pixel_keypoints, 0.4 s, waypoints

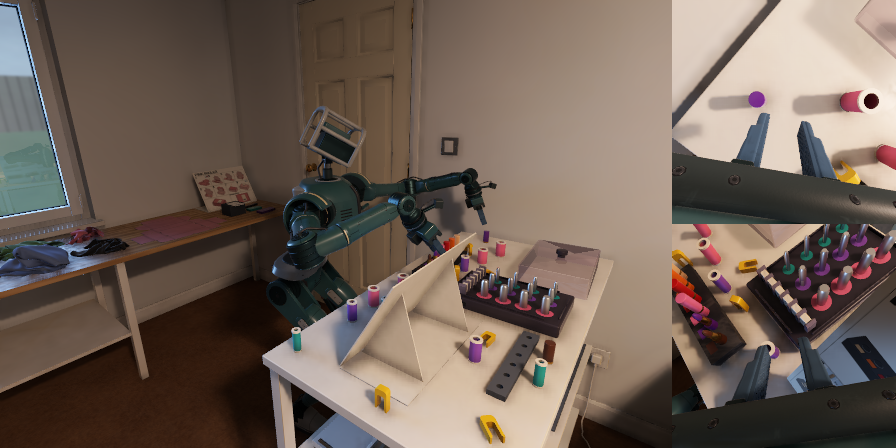R 312 78 1130, 61 65 45, 37 27 -89, 33. L 648 -16 1624, 38 90 21, -23 31 -92, 33. Base. Camera 603, -3 -95 -30

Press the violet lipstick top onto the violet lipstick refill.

R580499501595532500605541500 L642465525650504526648499526 B500500500
